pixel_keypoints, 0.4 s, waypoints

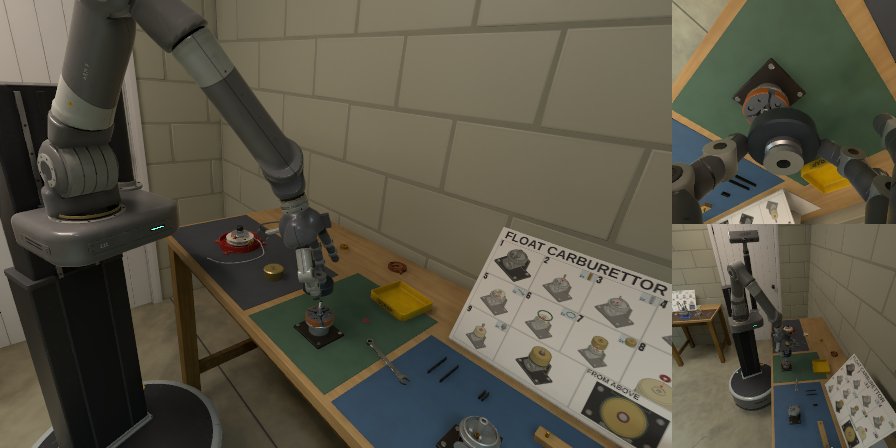R -42 126 820, 25 90 35, 9 -39 92, 67, tips 0 -47 176, 30 94 176, 0 43 178, -30 100 175. Base. Camera 1418, 8 -92 -37

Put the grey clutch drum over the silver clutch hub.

R468523479480606487484579472t500519497i500500500m500472494r500500500 B500500500
